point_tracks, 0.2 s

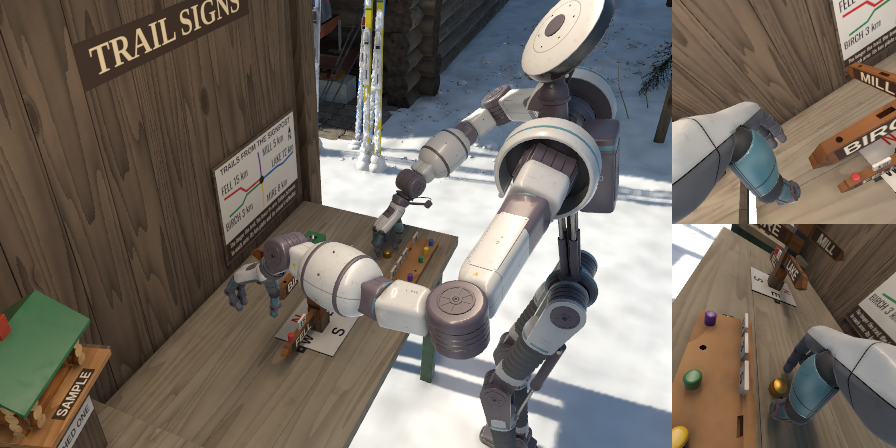R 182 88 2225, 2 83 55, -83 32 -45, 34, tips 22 20 153, 21 95 154, 9 54 93. L -204 212 1608, 2 83 55, 90 22 -37, 74, tips 21 -11 153, 30 -105 154, 6 -105 155. Base. Camera 1347, -3 -83 -56
0: (386.6, 219.6, 2.159)
1: (391.8, 245.1, 2.237)
2: (379.9, 250.2, 2.213)
3: (0.022, 0.020, 0.153)
4: (0.021, 0.095, 0.154)
5: (0.009, 0.054, 0.093)
10: (252.1, 268.2, 1.542)
11: (272.2, 309.9, 1.590)
12: (241.1, 300.2, 1.625)
13: (0.021, -0.011, 0.153)
14: (0.030, -0.105, 0.154)
15: (0.006, -0.105, 0.155)
base: (0.000, 0.000, 0.000)

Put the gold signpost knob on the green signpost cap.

0: (386.6, 221.9, 2.165)
1: (391.6, 247.2, 2.243)
2: (379.7, 252.3, 2.219)
4: (0.021, 0.095, 0.155)
10: (252.1, 268.1, 1.541)
11: (272.2, 309.8, 1.590)
12: (241.1, 300.1, 1.625)
13: (0.021, -0.010, 0.153)
